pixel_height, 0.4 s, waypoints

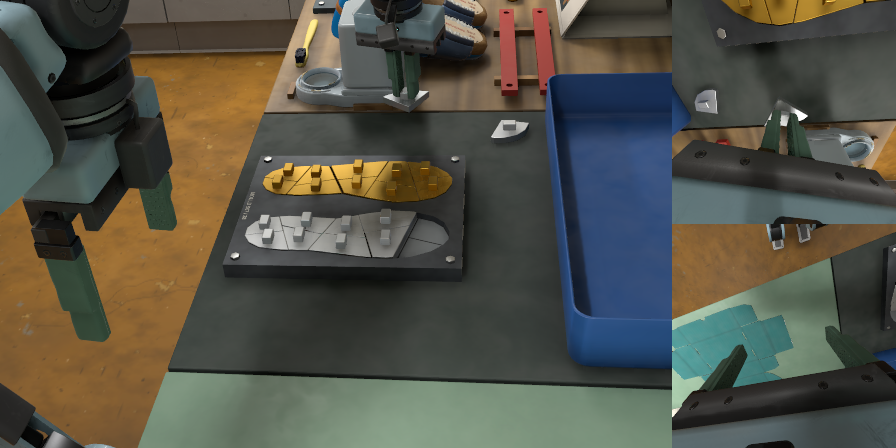R -180 396 500, 0 100 0, 23 0 97, 110. L 44 619 1137, 5 100 9, -91 0 42, 11. Base. Camera 695, -5 60 80, 100 9 0

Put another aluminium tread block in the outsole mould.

R127264299 L408110083501592501489 B500500500
